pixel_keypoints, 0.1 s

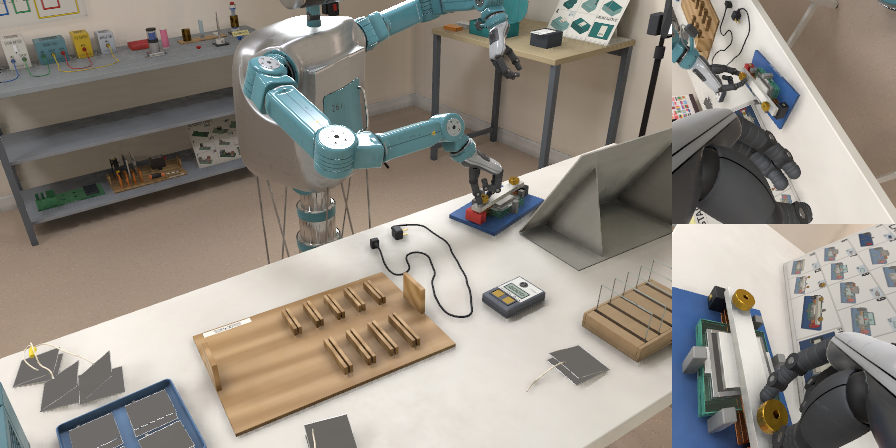R 372 -68 1502, 6 86 50, 100 -3 -6, 2, tips 2 35 124, 30 60 125, 6 44 69. L 528 -451 1750, 72 64 29, 46 -74 50, 22, tips 15 -28 124, 24 -65 125, 7 -66 125. Base. Camera 785, -6 -86 -50

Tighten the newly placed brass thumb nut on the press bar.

R649393500642459500648458500t508504500i495492498m500500499 L651226500680265499675275501t500500500i500501500m500501500 B500500500
